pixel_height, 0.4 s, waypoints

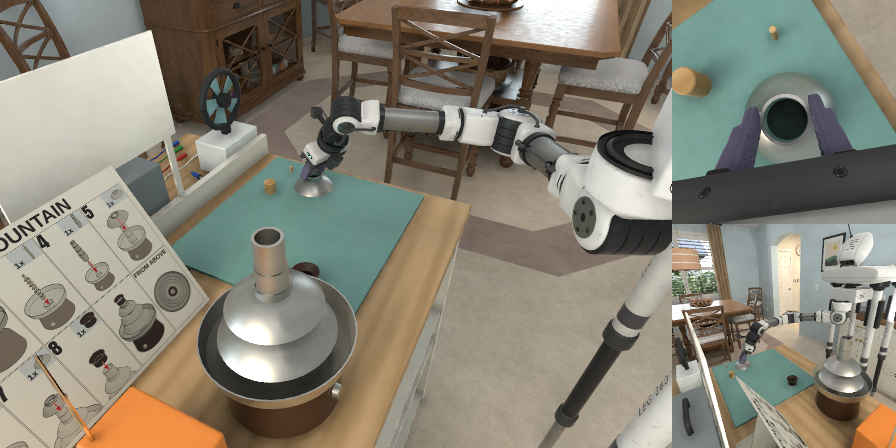R -58 603 982, -37 85 37, 71 0 70, 45. Base. Camera 654, 0 62 79, 100 0 0

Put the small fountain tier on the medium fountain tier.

R306146175500480500485 B500500500
